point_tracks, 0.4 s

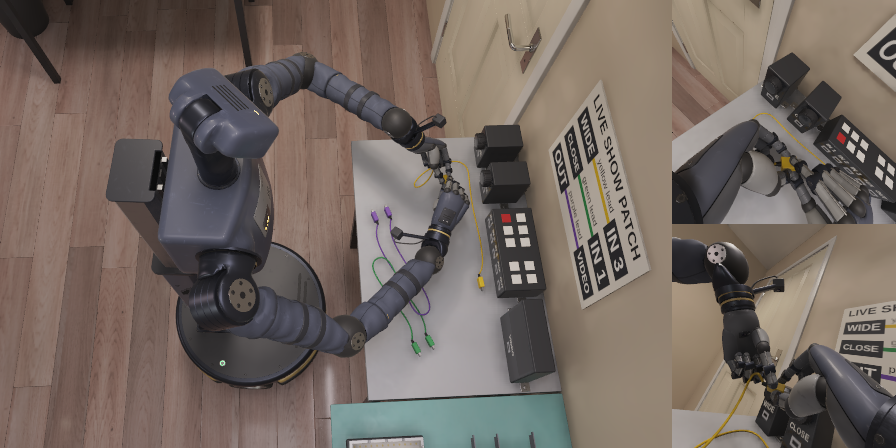R 295 -109 1554, 21 -64 74, 32 -66 -67, 2, tips 18 34 125, 17 57 126, 6 45 63, -10 43 56, -22 42 51. L 288 -124 1559, 38 88 29, -52 46 -72, 3, tips 10 -35 123, 18 -62 126, 6 -44 68, -10 -40 61, -21 -40 55. Base. Camera 2322, 3 -38 -93
0: (443.8, 210.2, 1.466)
1: (445.5, 184.6, 1.561)
2: (449.3, 178.6, 1.547)
3: (0.018, 0.034, 0.125)
4: (0.017, 0.057, 0.126)
5: (0.006, 0.045, 0.063)
6: (-0.010, 0.043, 0.056)
7: (-0.022, 0.042, 0.051)
10: (428.9, 134.0, 1.525)
11: (442.3, 177.8, 1.551)
12: (445.7, 174.2, 1.568)
13: (0.010, -0.035, 0.123)
14: (0.018, -0.062, 0.126)
15: (0.006, -0.044, 0.068)
16: (-0.010, -0.040, 0.061)
17: (-0.021, -0.040, 0.055)
base: (0.000, 0.000, 0.000)

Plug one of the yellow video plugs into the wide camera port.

0: (444.2, 210.0, 1.465)
1: (445.2, 185.5, 1.563)
2: (450.5, 177.3, 1.543)
3: (0.016, 0.027, 0.124)
4: (0.015, 0.065, 0.125)
5: (0.006, 0.045, 0.064)
6: (-0.010, 0.043, 0.057)
7: (-0.022, 0.042, 0.052)
10: (428.5, 134.2, 1.526)
11: (442.1, 177.7, 1.553)
12: (445.1, 174.7, 1.567)
13: (0.019, -0.067, 0.108)
14: (0.022, -0.027, 0.108)
15: (0.006, -0.044, 0.064)
16: (-0.010, -0.041, 0.057)
17: (-0.021, -0.041, 0.052)
